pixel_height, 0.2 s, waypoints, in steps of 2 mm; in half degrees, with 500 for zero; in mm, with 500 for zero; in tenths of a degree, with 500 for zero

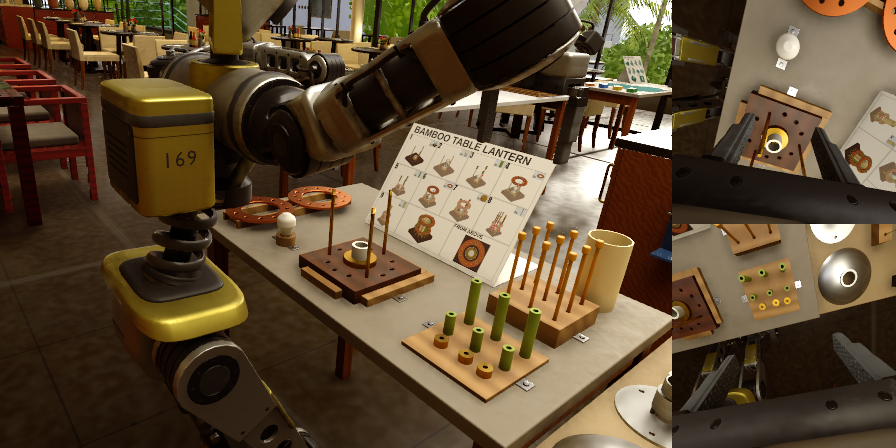R 261 151 689, 0 100 0, 61 0 -80, 110. L -10 324 1103, 1 100 0, 68 0 73, 68. Base. Camera 1297, 3 38 92, 100 -7 0

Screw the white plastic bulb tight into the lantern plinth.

R520142573500500500500 L304175471500449501496 B500500500
